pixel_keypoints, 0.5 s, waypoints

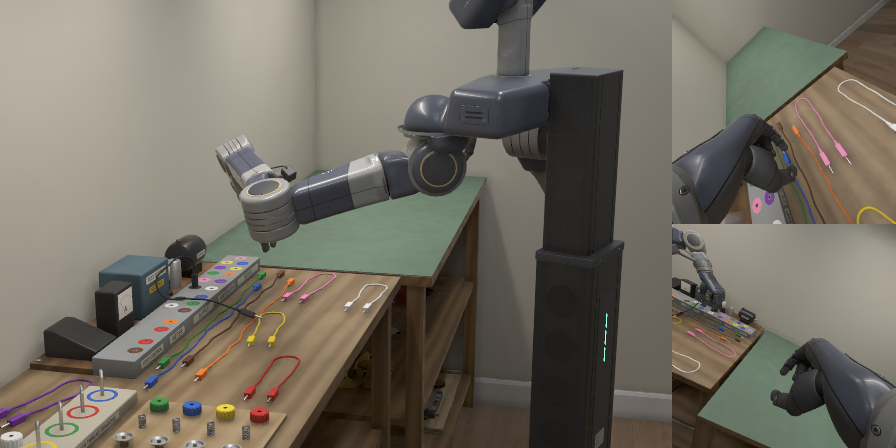R 266 -143 2435, -38 92 5, -91 -39 15, 14, tips 15 26 125, 15 67 125, 6 44 74, -10 40 66, -21 39 60. L -143 42 2182, 3 98 21, -31 21 -92, 14, tips 15 -26 124, 15 -67 126, 7 -43 74, -10 -40 66, -22 -39 60. Base. Camera 681, 0 -97 -24

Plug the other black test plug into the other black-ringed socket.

R628341500615413500603407500t500500500i500500500m500500500r500500500l500500500 L379508446404588446406583445t500500500i500500500m500500500r500500500l500500500 B500500500
